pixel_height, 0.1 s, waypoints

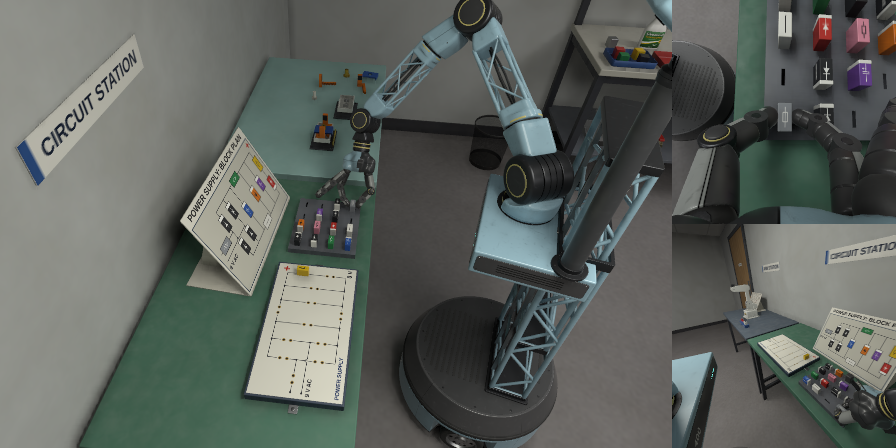R 85 1095 1240, -12 83 -55, -99 -5 14, 14, tips 0 -19 176, 30 122 159, 0 19 178, -30 125 157. Camera 1127, 2 70 72, 100 -2 0

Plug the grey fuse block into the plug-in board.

R352200032500500500486t500526486i500495504m500460476r500493506
